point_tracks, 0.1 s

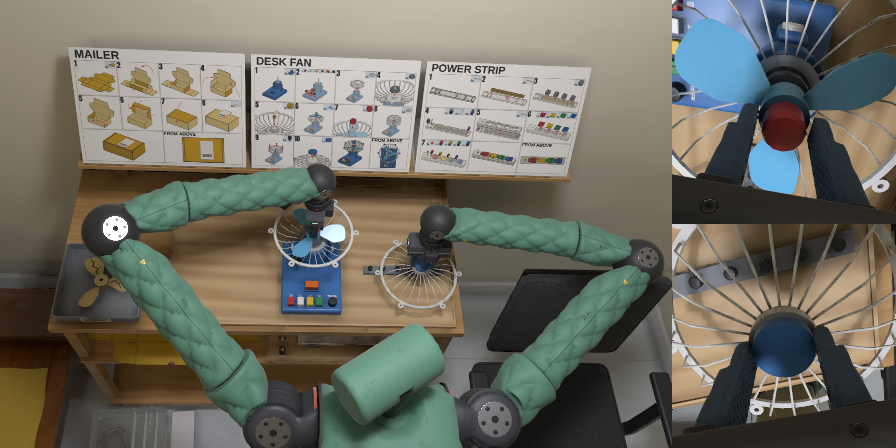R 238 105 1863, -7 53 84, 100 4 6, 43. L -59 7 1828, -7 53 85, 4 -85 53, 38. Camera 1762, 7 -53 -85
0: (430.0, 239.0, 1.762)
1: (410.4, 261.0, 1.861)
2: (433.0, 261.8, 1.865)
10: (315.4, 200.9, 1.726)
11: (313.8, 216.7, 1.843)
12: (312.5, 234.8, 1.812)

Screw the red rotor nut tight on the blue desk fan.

0: (430.1, 238.9, 1.762)
1: (412.2, 261.0, 1.861)
2: (431.3, 261.6, 1.865)
10: (315.5, 201.1, 1.726)
11: (313.5, 222.6, 1.833)
12: (313.0, 228.9, 1.822)
